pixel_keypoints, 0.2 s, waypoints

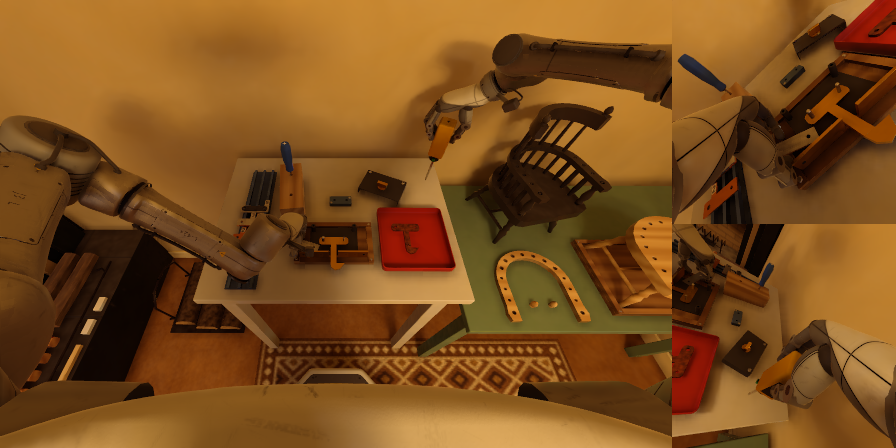R 290 -240 722, 2 54 84, -90 -35 25, 36, tips 14 23 134, 24 75 136, 7 75 136, -11 75 131. L -104 56 759, 0 57 82, -20 81 -56, 17, tips 16 -27 122, 18 -74 123, 6 -47 81, -11 -44 71. Base. Head 0 55. Camera 680, 0 -57 -82

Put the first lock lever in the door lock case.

R620305498611370501597365496t501539486i498477492m499488496r500494498 L458491502461538499466517505t501500500i499499500m500500500r500500500 B500500500
